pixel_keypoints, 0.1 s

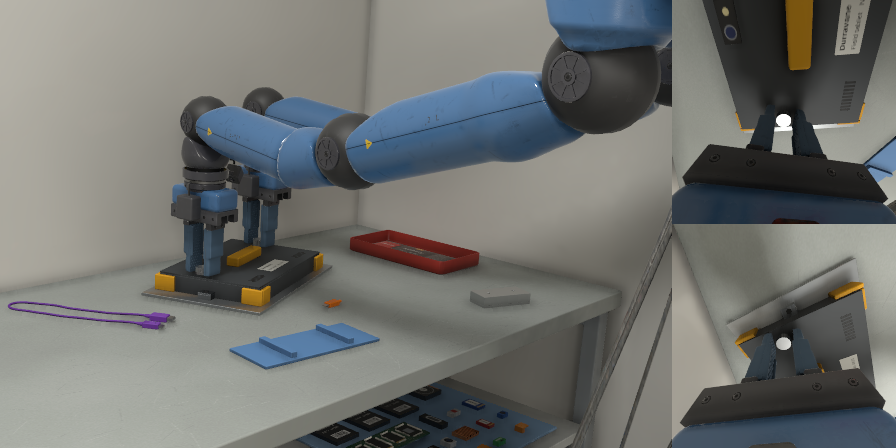R -134 23 1716, -6 97 22, 81 17 -56, 27. L -206 63 1522, -5 97 22, 82 17 -55, 27. Base. Camera 1317, 6 -97 -22

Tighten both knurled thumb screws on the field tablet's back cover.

R426417500414518494432520507 L369447499377562507356559493 B500500500
